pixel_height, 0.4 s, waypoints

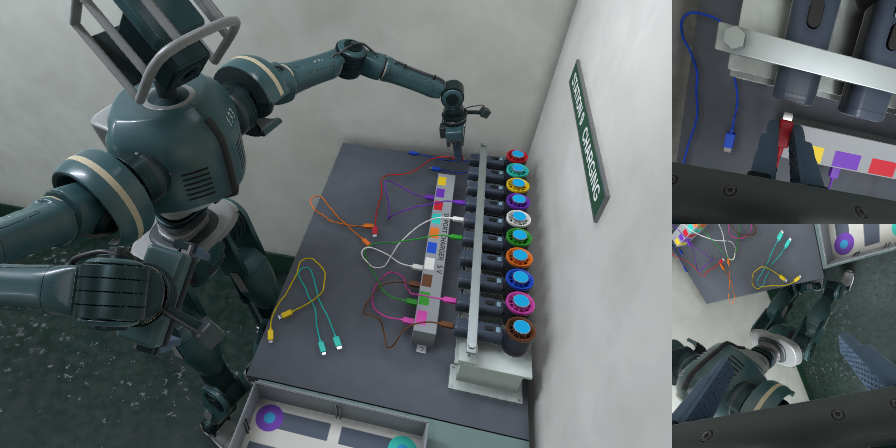R -210 542 420, 4 81 59, -30 57 -76, 110. L 360 893 1216, 23 97 -6, -24 0 -97, 12. Base. Camera 1012, -1 69 72, 100 1 0

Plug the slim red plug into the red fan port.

R185296469 L461156119500500500488
